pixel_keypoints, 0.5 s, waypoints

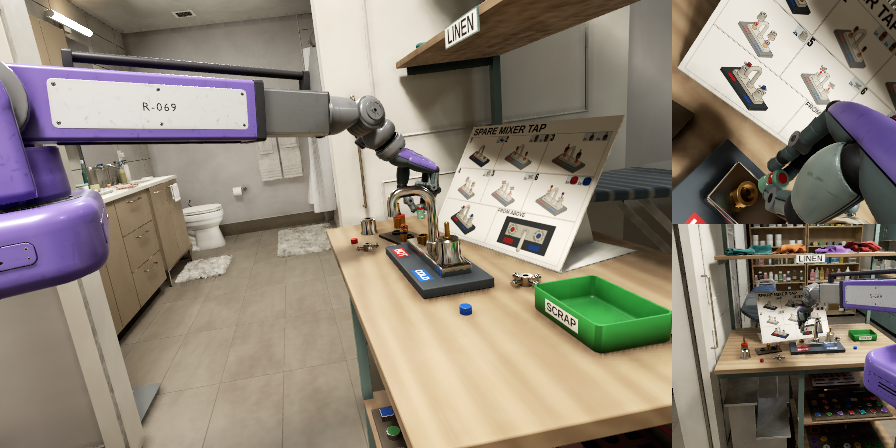R 184 -42 887, 13 97 22, 96 -18 22, 11, tips 15 33 122, 24 58 122, 6 59 123, -8 30 74, -17 31 65. Base. Camera 304, -13 -97 -22

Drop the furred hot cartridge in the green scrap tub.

R590311413590404416599401417t501513496i499495499m500493497r500498493l502500493 B500500500
